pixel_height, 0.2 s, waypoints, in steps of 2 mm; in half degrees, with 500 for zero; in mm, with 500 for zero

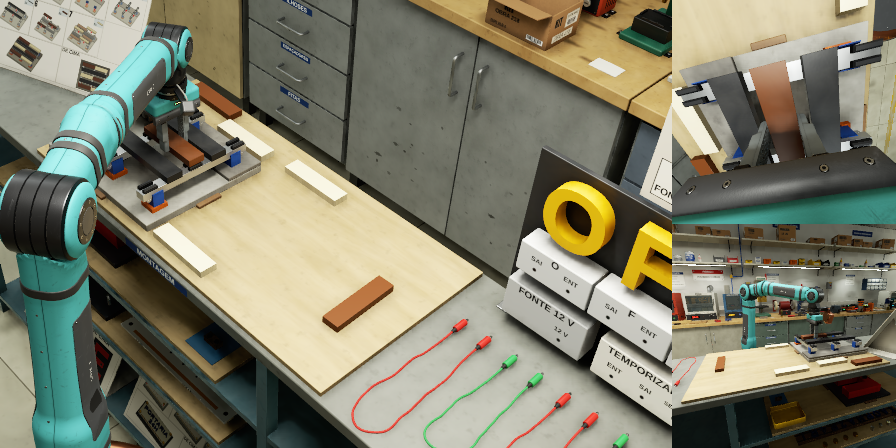R -275 1150 1545, 0 100 0, -71 0 -70, 37. Camera 2119, 3 66 75, 100 -5 0

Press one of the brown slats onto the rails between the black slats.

R173145478500500500463
